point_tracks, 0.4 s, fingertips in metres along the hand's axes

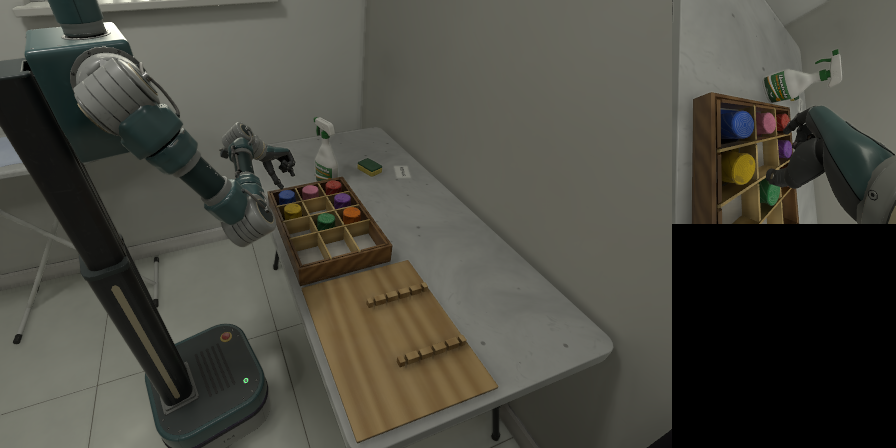R -164 -148 1203, 44 79 43, 37 -60 71, 41, tips 15 8 125, 15 86 126, 6 44 74, -10 40 66, -21 39 60. Base. Camera 815, 0 -78 -63
0: (266.2, 145.9, 1.151)
1: (280.8, 182.7, 1.181)
2: (289.6, 173.3, 1.224)
3 thumb: (0.015, 0.008, 0.125)
4 index: (0.015, 0.086, 0.126)
5 middle: (0.006, 0.044, 0.074)
6 ring: (-0.010, 0.040, 0.066)
7 little: (-0.021, 0.039, 0.060)
base: (0.000, 0.000, 0.000)

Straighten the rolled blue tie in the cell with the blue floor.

0: (264.7, 155.0, 1.221)
1: (278.8, 189.5, 1.250)
2: (287.1, 180.2, 1.294)
